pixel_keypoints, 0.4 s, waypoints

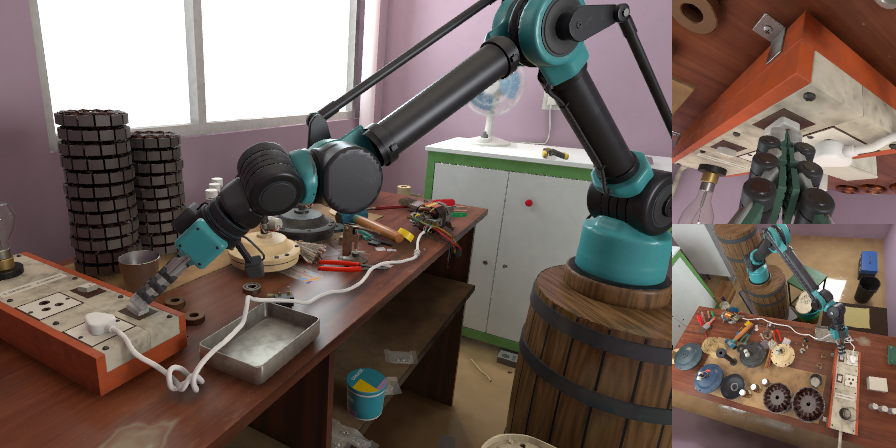R -274 103 678, -73 64 24, -5 30 -95, 0. Camera 1152, 4 -95 -30

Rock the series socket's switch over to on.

R370488481319561493307576470
